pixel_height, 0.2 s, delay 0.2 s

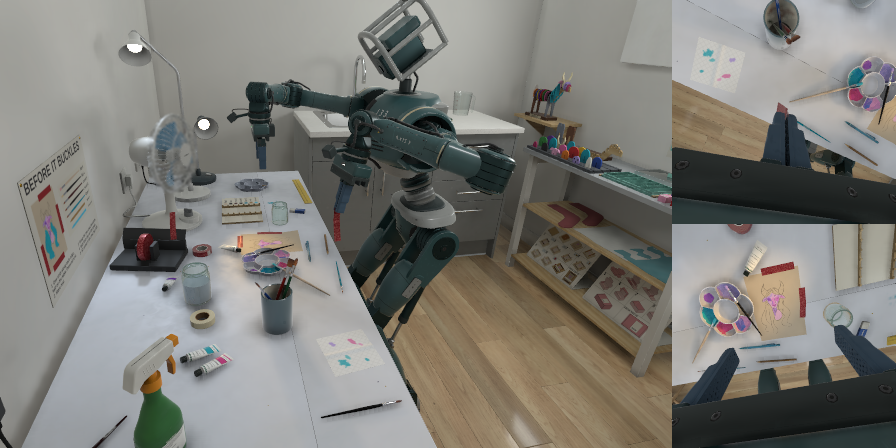R -226 398 1346, 0 100 0, -24 0 97, 110. L 23 405 986, -24 96 -12, -44 0 90, 1. Base. Camera 685, 1 42 91, 100 -3 0

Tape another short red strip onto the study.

R260159287500500500500 L320208247499507502499 B500500500
